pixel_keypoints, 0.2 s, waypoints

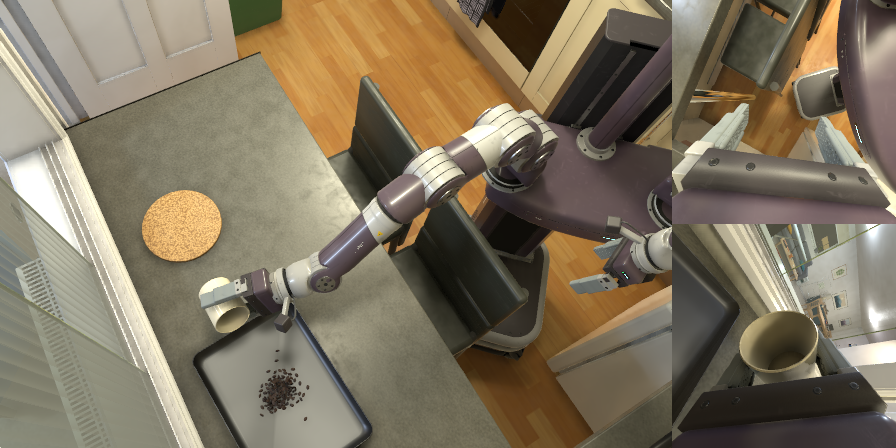R -232 167 1079, -94 34 11, -28 -52 -80, 73. L 505 89 1090, -36 26 90, 65 -62 44, 94. Camera 1174, 4 -41 -91

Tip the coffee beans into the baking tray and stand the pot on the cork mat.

R431577510383617504365584523 L803547500765538500739594500
